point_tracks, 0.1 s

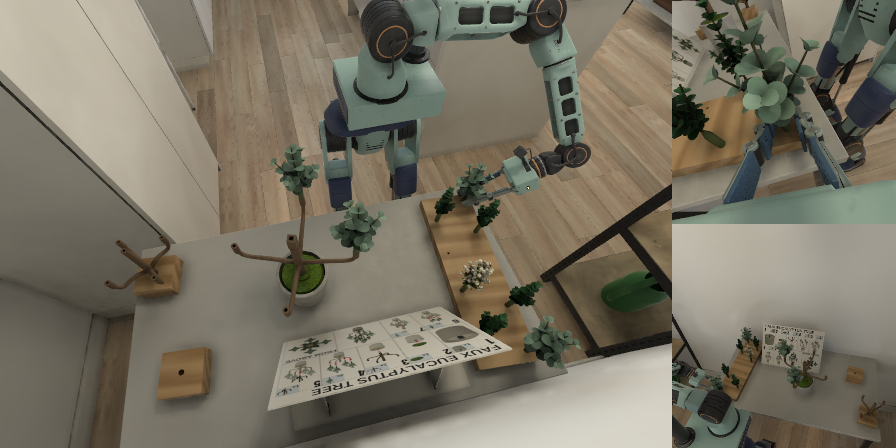R 399 -84 954, -84 38 39, -14 -85 51, 31. Base. Camera 843, -3 -51 -86
0: (507.7, 178.4, 0.907)
1: (469.0, 202.1, 0.941)
2: (463.1, 188.8, 0.967)
base: (0.000, 0.000, 0.000)

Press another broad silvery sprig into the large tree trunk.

0: (507.6, 178.4, 0.907)
1: (467.2, 198.1, 0.949)
2: (464.9, 192.8, 0.959)
